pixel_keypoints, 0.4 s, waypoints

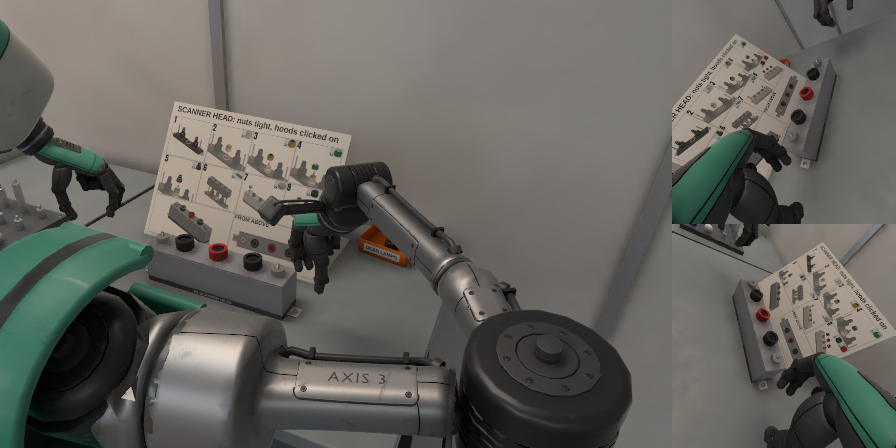R -38 76 761, -4 87 50, -41 -47 78, 46, tips 15 16 124, 24 77 125, 6 77 125, -10 40 66, -21 39 60. L -433 -24 885, -5 87 50, -92 16 -36, 45, tips 15 -17 124, 24 -77 125, 6 -77 125, -10 -40 66, -22 -39 59. Base. Camera 598, 5 -87 -50

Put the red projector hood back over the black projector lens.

done
